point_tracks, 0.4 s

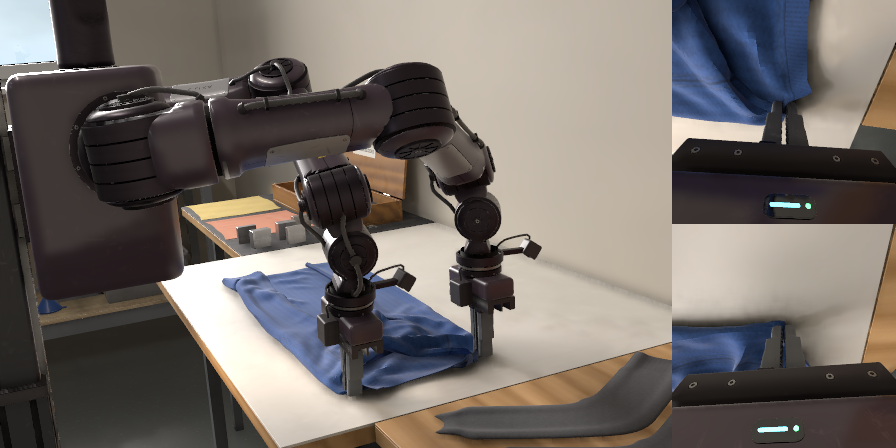R 226 189 1194, 8 97 23, 38 18 -91, 3. L 23 228 1103, 3 94 34, 38 30 -87, 4. Base. Camera 1307, -8 -97 -22
0: (479.1, 271.1, 1.167)
1: (477.8, 343.2, 1.205)
2: (486.1, 348.1, 1.184)
10: (349.7, 307.2, 1.063)
11: (354.8, 387.5, 1.093)
12: (347.9, 379.2, 1.114)
base: (0.000, 0.000, 0.000)

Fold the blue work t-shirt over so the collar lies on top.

0: (479.2, 271.7, 1.168)
1: (477.6, 343.6, 1.206)
2: (486.4, 348.8, 1.184)
10: (349.0, 307.0, 1.066)
11: (354.4, 387.5, 1.095)
12: (346.9, 378.5, 1.118)
